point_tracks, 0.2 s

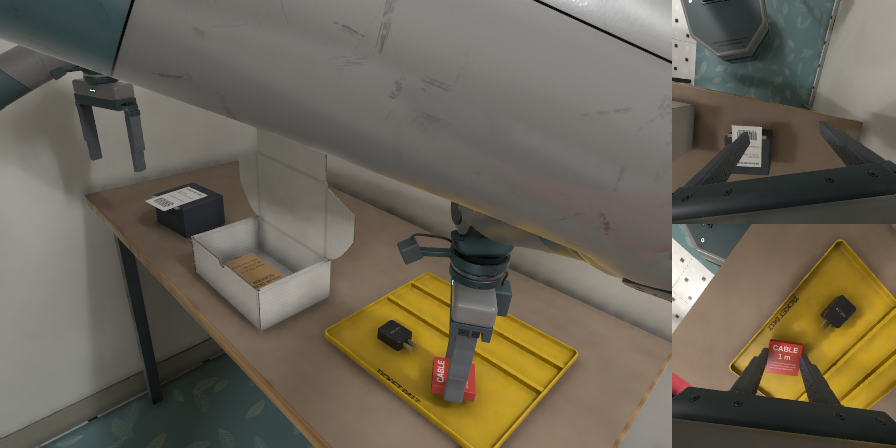R 166 211 628, -4 89 46, 24 -43 87, 56. L -481 -142 983, -4 89 45, -89 -24 40, 128. Base. Camera 502, 4 -89 -46
0: (467.7, 304.3, 0.573)
1: (452.6, 394.0, 0.595)
2: (453.4, 354.6, 0.661)
10: (105.3, 103.2, 0.928)
11: (93.3, 152.6, 1.012)
12: (140.1, 164.8, 0.953)
base: (0.000, 0.000, 0.000)

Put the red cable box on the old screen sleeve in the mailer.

0: (471.4, 284.9, 0.560)
1: (455.7, 374.7, 0.586)
2: (456.1, 341.2, 0.643)
10: (105.0, 103.2, 0.928)
11: (93.2, 152.6, 1.012)
12: (139.9, 164.8, 0.953)
